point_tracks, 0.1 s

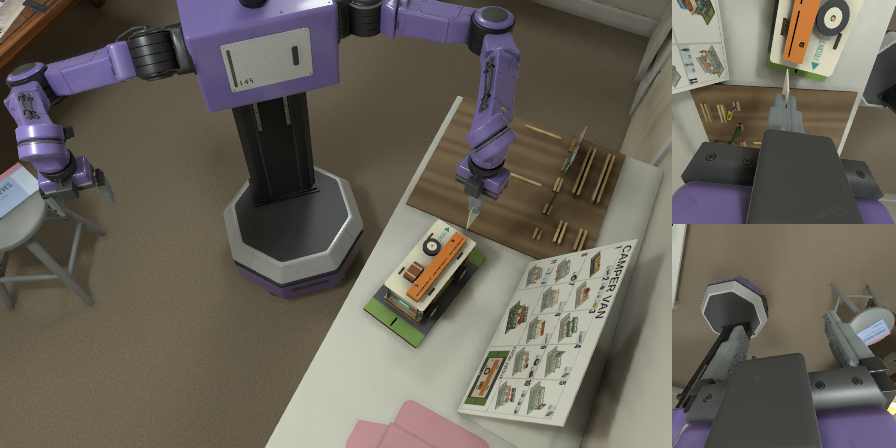R -539 -47 1270, 3 49 87, -96 25 -11, 94. L 302 -41 1269, 6 58 81, -79 -47 39, 0. Base. Camera 1298, -3 -49 -87
0: (60.8, 169.3, 1.165)
1: (111.4, 194.8, 1.276)
2: (58.0, 207.6, 1.263)
10: (483.3, 167.4, 1.171)
11: (471.1, 201.8, 1.273)
12: (479.5, 206.1, 1.265)
base: (0.000, 0.000, 0.000)

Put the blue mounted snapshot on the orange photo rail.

0: (60.7, 169.2, 1.165)
1: (111.3, 194.7, 1.276)
2: (57.9, 207.5, 1.263)
10: (460.5, 179.3, 1.155)
11: (451.5, 214.5, 1.255)
12: (459.6, 218.9, 1.246)
